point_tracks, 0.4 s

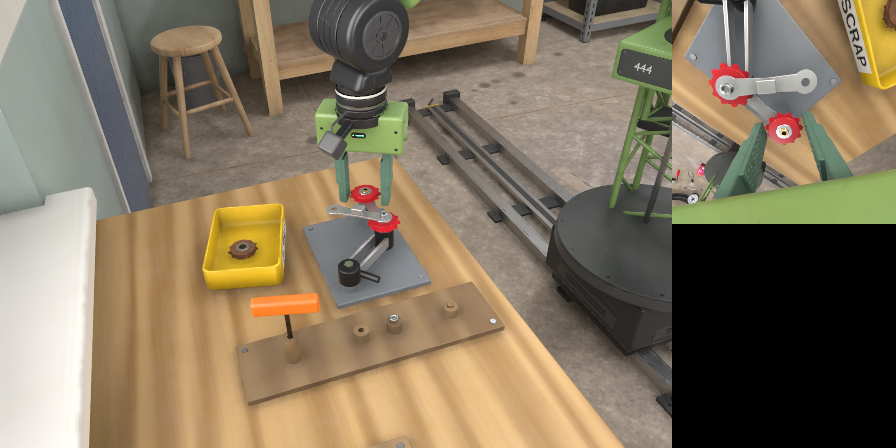R 41 -35 816, 7 79 61, -97 -9 22, 47. Camera 517, -7 -79 -60
0: (361.1, 120.3, 0.743)
1: (388.1, 199.6, 0.808)
2: (341.1, 195.8, 0.823)

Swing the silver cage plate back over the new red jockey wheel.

0: (361.3, 109.1, 0.734)
1: (388.5, 190.2, 0.799)
2: (341.1, 186.5, 0.814)
